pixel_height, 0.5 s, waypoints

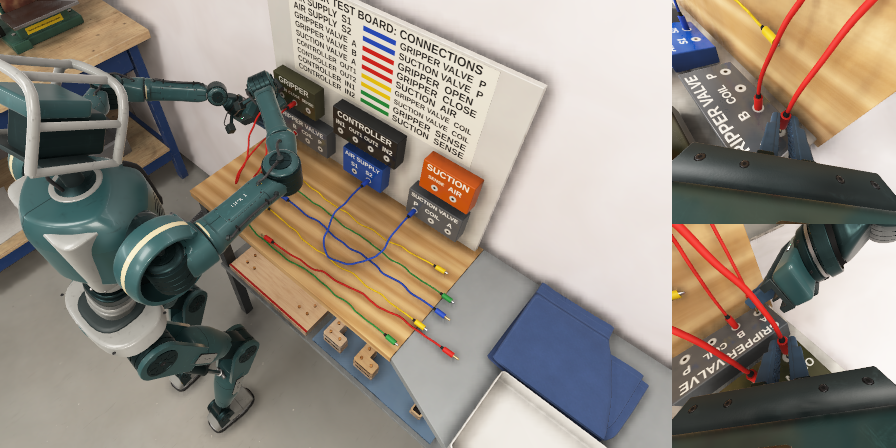R -199 899 1129, 1 75 66, -64 -50 58, 12. L -217 1028 1146, 75 66 -2, -56 65 52, 12. Base. Camera 1105, -1 81 59, 100 1 0

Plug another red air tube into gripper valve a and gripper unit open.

R275098207500500500488 L275126077500500500488
